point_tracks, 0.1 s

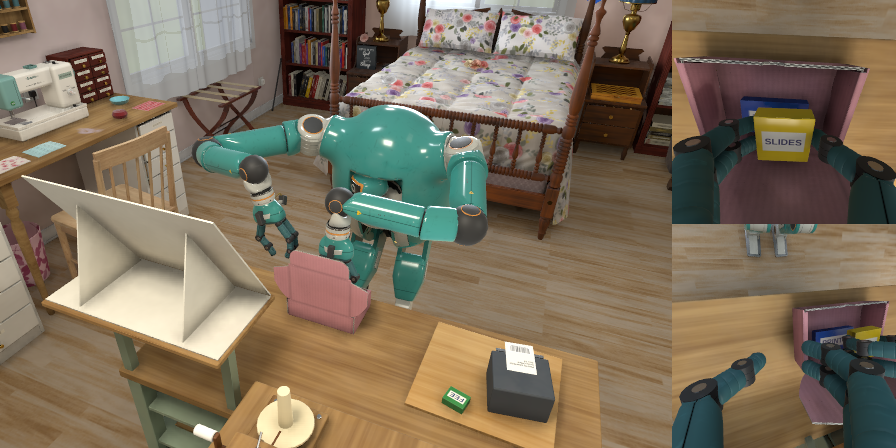R -148 71 1312, 24 88 41, 88 -2 -48, 37, tips 0 -28 145, 12 26 147, -12 26 147. L -7 163 1261, -7 92 39, 92 21 -34, 51, tips 0 34 145, 12 -34 146, -12 -34 147. Base. Camera 884, 1 -85 -52
0: (266.5, 209.5, 1.263)
1: (271.1, 249.4, 1.326)
2: (288.6, 249.6, 1.299)
3: (0.000, -0.028, 0.145)
4: (0.012, 0.026, 0.147)
5: (-0.012, 0.026, 0.147)
10: (335.6, 244.4, 1.214)
11: (345.1, 289.9, 1.249)
12: (320.0, 282.9, 1.273)
13: (0.000, 0.034, 0.145)
14: (0.012, -0.034, 0.146)
15: (-0.012, -0.034, 0.147)
base: (0.000, 0.000, 0.000)

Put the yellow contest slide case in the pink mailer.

0: (266.6, 209.2, 1.263)
1: (271.1, 249.2, 1.325)
2: (288.6, 249.4, 1.298)
4: (0.012, 0.026, 0.146)
10: (329.8, 244.2, 1.217)
11: (336.3, 289.3, 1.253)
12: (316.6, 283.7, 1.271)
13: (0.000, 0.021, 0.142)
14: (0.012, -0.025, 0.145)
15: (-0.012, -0.023, 0.145)
